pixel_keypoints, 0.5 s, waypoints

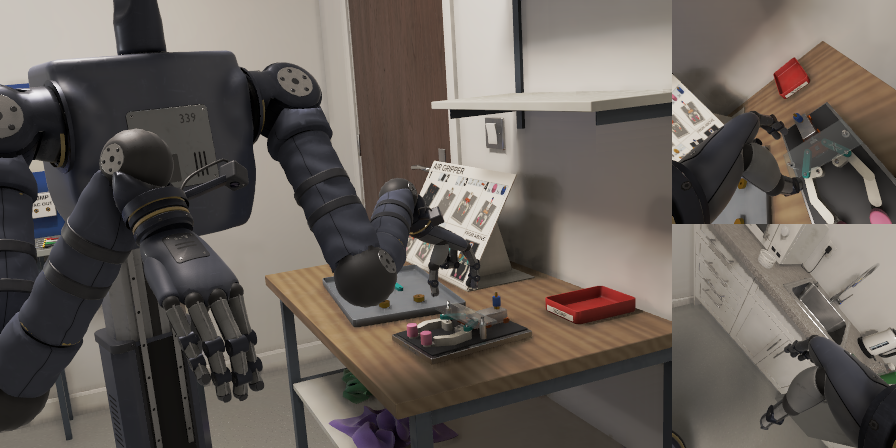R -114 137 677, 9 97 20, 60 11 -79, 96, tips 15 -12 123, 21 106 124, 4 106 125, -13 107 122, -28 104 102. L 236 123 1381, 9 97 20, -90 17 -40, 71, tips 15 -4 124, 24 -90 126, 6 -90 126, -10 -41 66, -22 -39 60. Base. Camera 524, -9 -97 -20

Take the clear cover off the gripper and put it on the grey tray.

R369530499 L614520503599613504633600502t500499500i499501500m500501500l500500500 B500500500
